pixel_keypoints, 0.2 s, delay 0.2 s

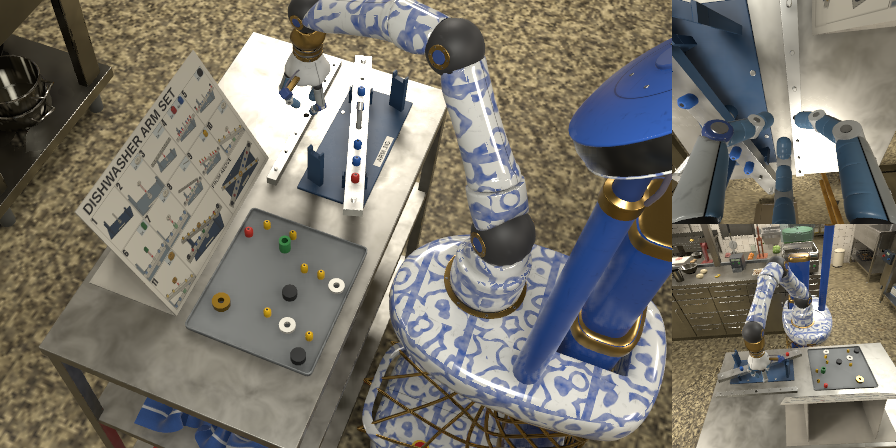R -60 -258 1680, -3 53 84, -54 -72 44, 28, tips 0 -22 146, 19 11 146, -19 11 147. Base. Camera 1360, 3 -56 -83

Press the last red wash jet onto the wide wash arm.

R441299483450367485436351482t500500500i500500500m500500501 B500500500
